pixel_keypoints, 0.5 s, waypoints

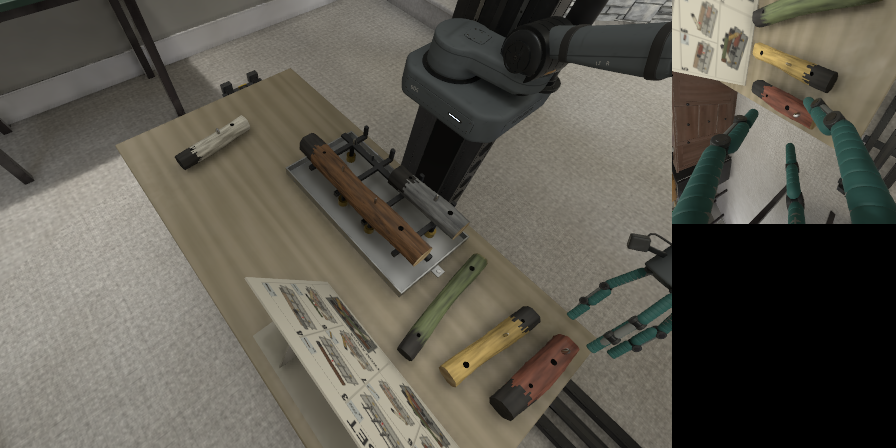R 458 198 586, -54 70 45, -21 -64 74, 81. Base. Camera 714, 4 -51 -86

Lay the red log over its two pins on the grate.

R772661519731759519693678517 B500500500
